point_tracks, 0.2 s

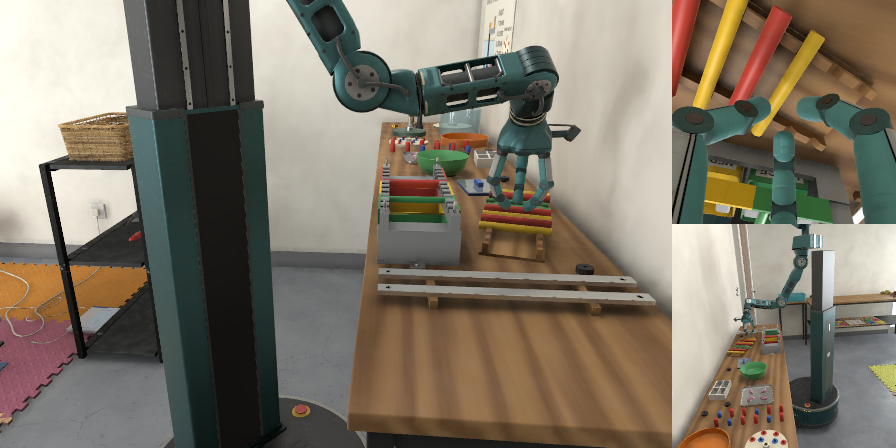R 334 -44 935, 2 93 36, -35 35 -87, 25, tips 0 -21 153, 18 10 153, -18 11 153. Base. Camera 355, -1 -94 -33
0: (523.7, 134.6, 0.891)
1: (516.7, 195.6, 0.954)
2: (515.6, 203.2, 0.915)
3: (0.000, -0.021, 0.153)
4: (0.018, 0.010, 0.153)
5: (-0.018, 0.011, 0.153)
base: (0.000, 0.000, 0.000)

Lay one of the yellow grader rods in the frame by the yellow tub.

0: (522.9, 142.8, 0.889)
1: (516.2, 201.6, 0.959)
2: (514.9, 211.2, 0.916)
3: (0.000, -0.023, 0.153)
4: (0.020, 0.011, 0.153)
5: (-0.020, 0.012, 0.153)
